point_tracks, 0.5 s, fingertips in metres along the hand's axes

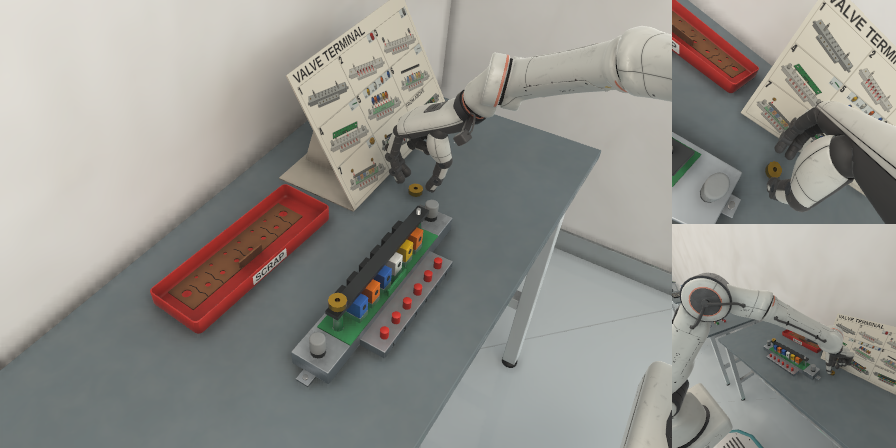R 164 -94 1292, 1 72 69, -82 -39 42, 42, tips 21 35 176, 34 98 178, 9 98 178, -14 57 94, -30 55 84. Base. Camera 1695, -1 -72 -69
0: (421.2, 127.8, 1.208)
1: (429.6, 182.2, 1.279)
2: (402.8, 171.1, 1.305)
3 thumb: (0.021, 0.035, 0.176)
4 index: (0.034, 0.098, 0.178)
5 middle: (0.009, 0.098, 0.178)
6 ring: (-0.014, 0.057, 0.094)
7 little: (-0.030, 0.055, 0.084)
base: (0.000, 0.000, 0.000)

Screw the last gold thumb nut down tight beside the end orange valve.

0: (420.6, 138.2, 1.227)
1: (429.0, 191.3, 1.297)
2: (402.5, 180.1, 1.323)
3 thumb: (0.021, 0.034, 0.176)
4 index: (0.033, 0.098, 0.178)
5 middle: (0.009, 0.099, 0.178)
